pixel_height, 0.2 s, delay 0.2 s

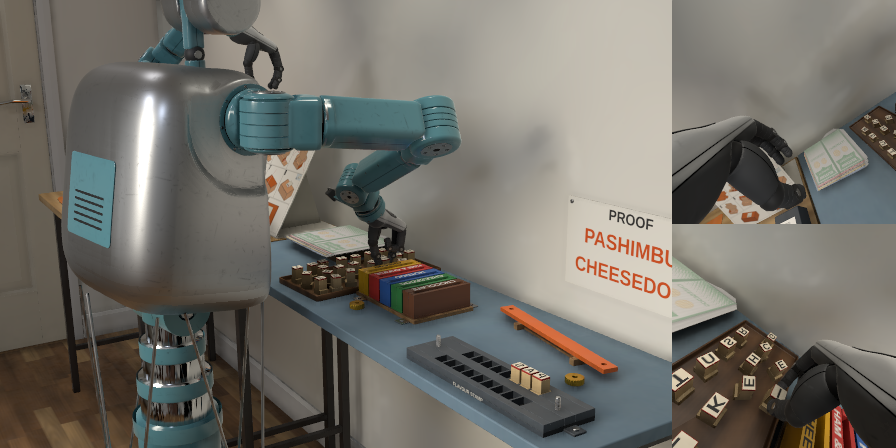R 94 536 1816, -9 99 15, 86 0 52, 5, tips 15 31 124, 16 59 125, 7 44 69. L -172 160 2001, 0 100 0, -77 0 -64, 39, tips 15 -19 124, 24 -74 125, 6 -74 125. Base. Camera 589, -1 24 97, 100 3 0

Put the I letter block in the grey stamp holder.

R389239106499481500495t502517494i503483493m500500497 L262083429500500500499t500500500i500501500m500500500 B500500500
